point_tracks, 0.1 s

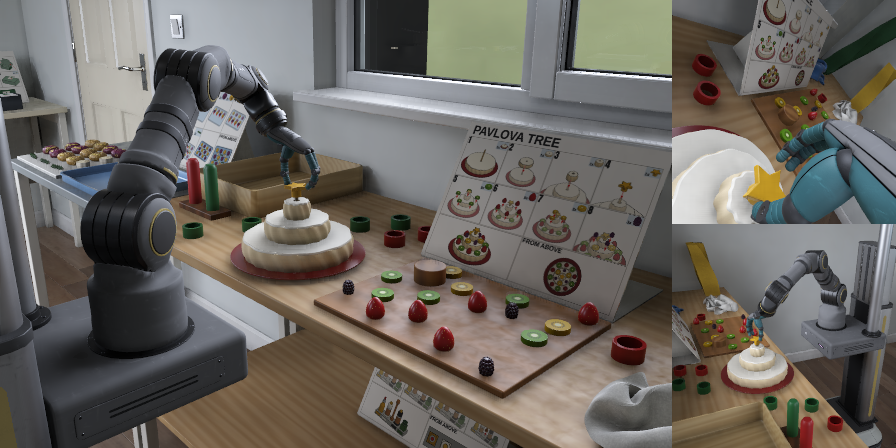R -75 -86 1352, 1 95 32, 86 15 -48, 44, tips 12 11 104, 18 67 105, 3 68 105. Base. Camera 515, -1 -95 -32
0: (296.4, 121.7, 1.314)
1: (285.1, 178.6, 1.367)
2: (311.4, 182.5, 1.337)
3: (0.012, 0.011, 0.104)
4: (0.018, 0.067, 0.105)
5: (0.003, 0.068, 0.105)
base: (0.000, 0.000, 0.000)

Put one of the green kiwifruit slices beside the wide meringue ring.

0: (295.8, 105.8, 1.302)
1: (284.5, 163.8, 1.356)
2: (311.0, 167.3, 1.325)
3: (0.013, 0.011, 0.104)
4: (0.018, 0.068, 0.105)
